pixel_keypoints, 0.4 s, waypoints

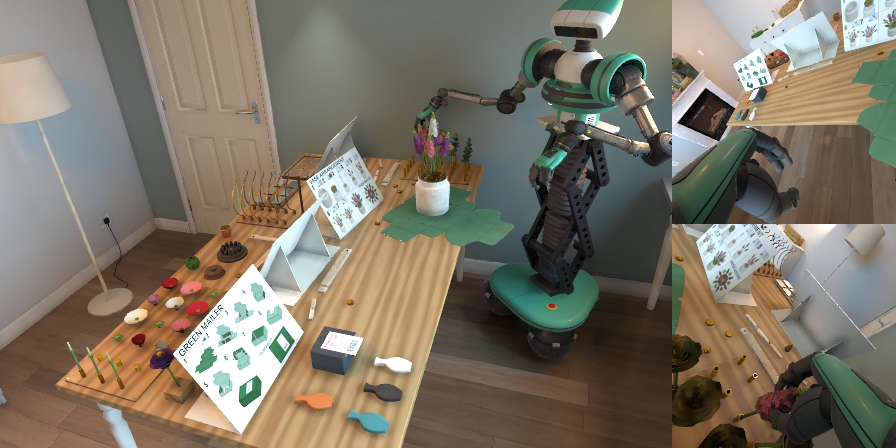R 476 -497 2653, 9 86 50, -99 13 -4, 23, tips 15 28 124, 24 65 126, 6 67 125, -10 40 64, -21 39 57. L 740 -146 1778, 9 86 50, 93 -25 26, 28, tips 15 -25 124, 24 -68 126, 6 -69 125, -10 -40 66, -21 -39 60. Base. Camera 1152, -9 -86 -50

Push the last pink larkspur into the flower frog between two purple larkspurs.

R587321494590353494584354495t502522494i498488496m500489496r500500496l501501497 L706392500708436500697441500t500500500i500500500m500500500r500499500l500500500 B500500500
